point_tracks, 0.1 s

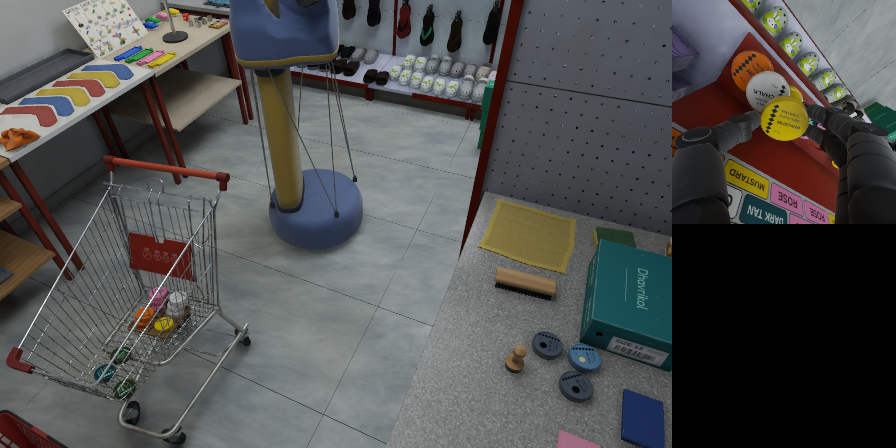R 834 -531 1521, 20 69 70, -27 -65 71, 59, tips 0 -42 176, 15 39 178, -15 41 178. Base. Camera 1893, -5 -72 -69
0: (593.9, 26.9, 1.437)
1: (595.1, 67.4, 1.493)
2: (579.2, 57.9, 1.549)
3: (0.000, -0.042, 0.176)
4: (0.015, 0.039, 0.178)
5: (-0.015, 0.041, 0.178)
base: (0.000, 0.000, 0.000)

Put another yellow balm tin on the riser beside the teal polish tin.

0: (592.7, 30.6, 1.446)
1: (592.3, 69.9, 1.507)
2: (579.5, 62.1, 1.553)
3: (0.000, -0.029, 0.174)
4: (0.015, 0.030, 0.176)
5: (-0.015, 0.031, 0.176)
